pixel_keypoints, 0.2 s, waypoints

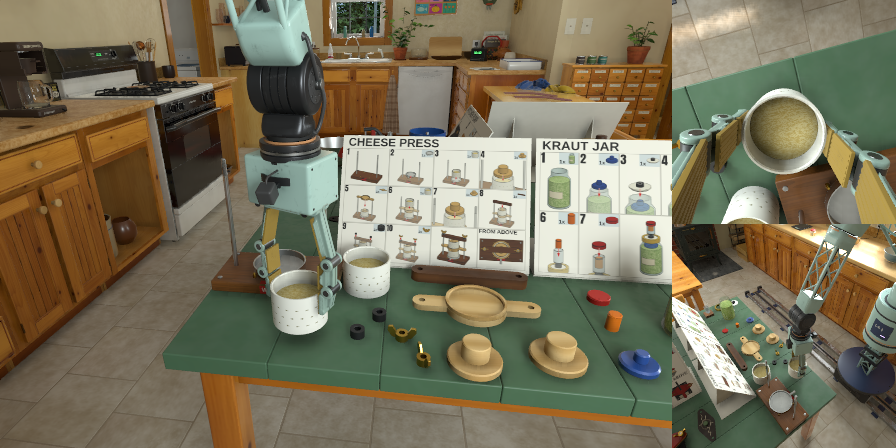R -63 113 745, 2 91 41, -85 -20 48, 95. Base. Camera 491, -2 -91 -40

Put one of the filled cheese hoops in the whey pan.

R452462529480568530433547523 B500500500
